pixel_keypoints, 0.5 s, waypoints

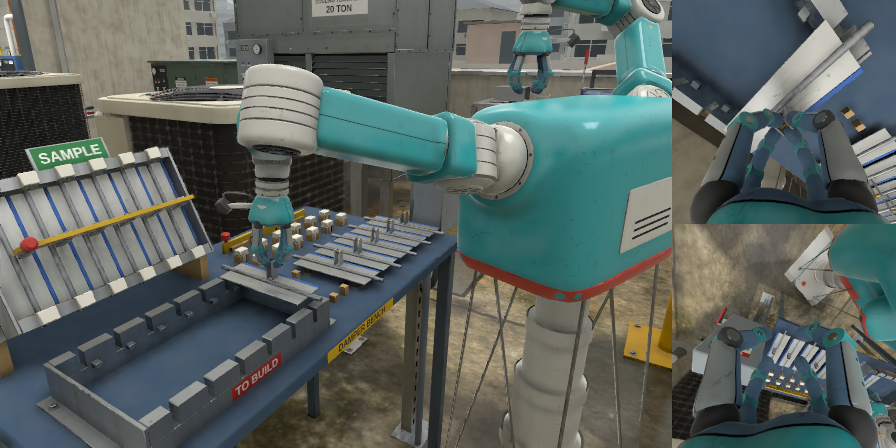R 455 -323 1153, 1 94 34, -82 20 -54, 40, tips 0 -27 123, 26 0 123, 0 26 123, -26 0 123. L -122 69 915, -5 96 26, -82 -19 53, 13, tips 0 13 123, 10 0 121, 0 -13 122, -10 0 120. Base. Camera 488, -1 -94 -34

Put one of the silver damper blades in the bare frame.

R695216500697296502680298499t500500500i500500500m500500500r500500500 L432468494426560489434563496t500494497i496500498m500509496r504500498 B500500500
